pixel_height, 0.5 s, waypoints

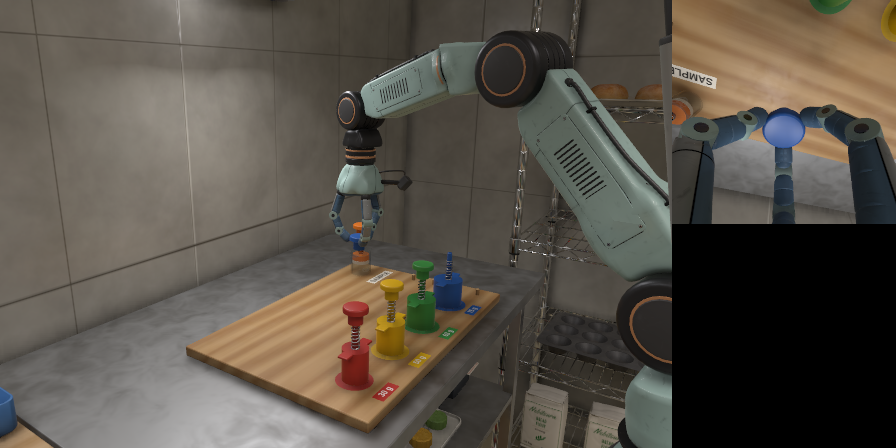R 48 306 1034, 0 100 0, -72 0 -69, 34, tips 0 -25 146, 22 12 146, -21 12 146. Base. Camera 477, 0 26 97, 100 0 0

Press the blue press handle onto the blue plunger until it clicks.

R428226191500500499485t500515494i481489490m519490491 B500500500
